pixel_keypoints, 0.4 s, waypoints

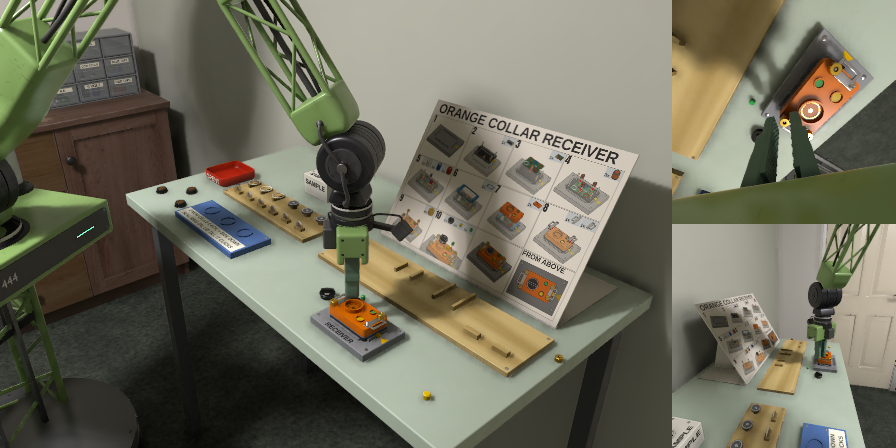R 26 115 969, 1 89 46, 0 46 -89, 16. Camera 1410, -1 -89 -46

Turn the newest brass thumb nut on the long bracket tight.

R515504499509592496521607502
